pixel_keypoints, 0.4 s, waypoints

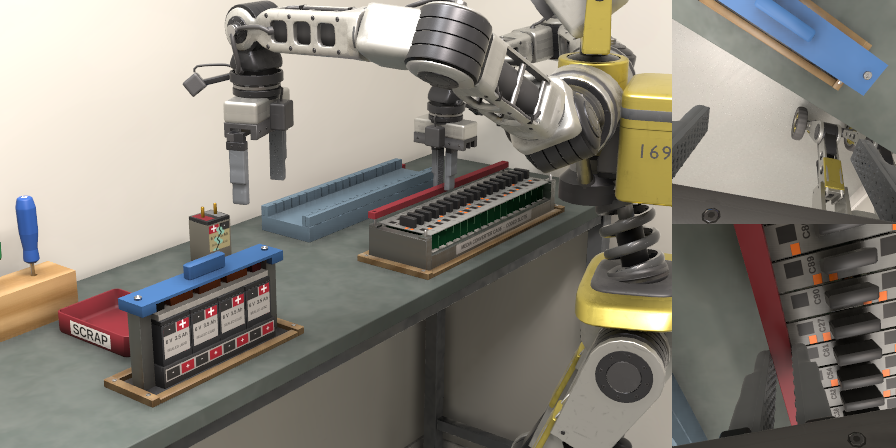R 202 -78 2102, 0 95 31, 77 20 -60, 14. L -102 -56 1501, 1 95 32, 35 -30 89, 110. Base. Camera 687, -1 -95 -32

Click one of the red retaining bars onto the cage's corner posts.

R608349501602441499611444503 L421306500
